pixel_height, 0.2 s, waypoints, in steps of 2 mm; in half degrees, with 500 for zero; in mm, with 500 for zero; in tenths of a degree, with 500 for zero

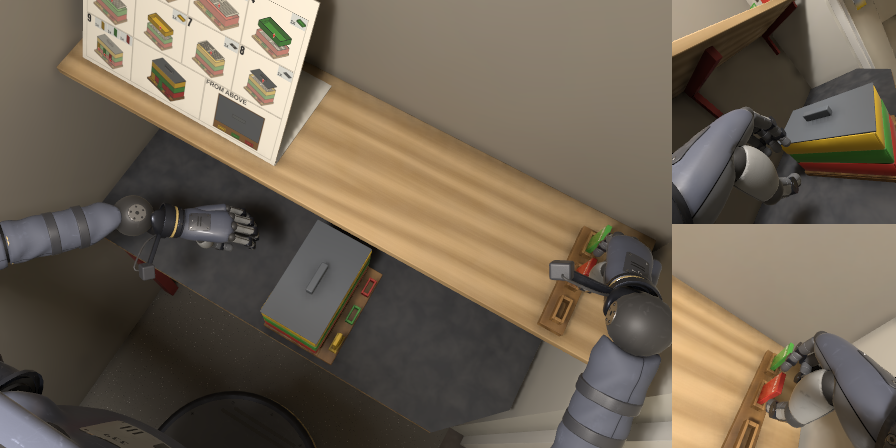R 411 872 255, 0 99 13, 50 -11 86, 25, tips 15 19 125, 15 75 125, 7 43 74, -10 40 66, -22 39 60. L -165 1161 381, 41 91 1, -91 41 -3, 37, tips 15 -21 124, 21 -73 125, 4 -73 125, -13 -73 122, -28 -75 109. Base. Camera 2115, 2 94 35, 100 -3 0

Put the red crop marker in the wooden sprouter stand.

R589267617500500500501t500499500i500500500m500500499r500499499l500501499 L238244477t500500500i500500500m500500500r500500500l500500500 B500500500
